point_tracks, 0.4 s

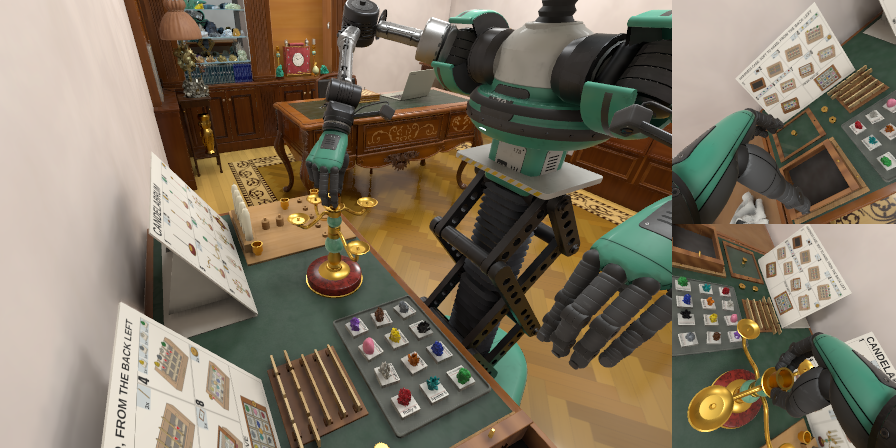R -3 -59 743, 1 84 54, -33 51 -79, 23, tips 15 29 124, 24 67 125, 7 67 125, -10 42 56, -22 41 51. L 263 95 346, 0 85 53, 91 -22 34, 96, tips 15 12 123, 21 -106 124, 4 -106 125, -13 -107 122, -28 -104 102. Base. Camera 579, 0 -85 -53
0: (333.1, 143.3, 0.678)
1: (336.8, 192.0, 0.760)
2: (330.3, 200.8, 0.726)
3: (0.015, 0.029, 0.124)
4: (0.024, 0.067, 0.125)
5: (0.007, 0.067, 0.125)
6: (-0.010, 0.042, 0.056)
7: (-0.022, 0.041, 0.051)
10: (649.2, 214.8, 0.283)
11: (627.0, 299.3, 0.366)
12: (552.5, 334.6, 0.326)
13: (0.015, 0.012, 0.123)
14: (0.021, -0.106, 0.124)
15: (0.004, -0.106, 0.125)
16: (-0.013, -0.107, 0.122)
17: (-0.028, -0.104, 0.102)
base: (0.000, 0.000, 0.000)

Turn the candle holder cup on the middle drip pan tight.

0: (333.4, 143.6, 0.678)
1: (339.2, 195.1, 0.748)
2: (328.2, 198.2, 0.736)
3: (0.016, 0.034, 0.123)
4: (0.023, 0.063, 0.124)
5: (0.006, 0.062, 0.123)
7: (-0.021, 0.041, 0.051)
10: (648.9, 214.4, 0.283)
11: (626.7, 299.0, 0.366)
12: (552.3, 334.2, 0.326)
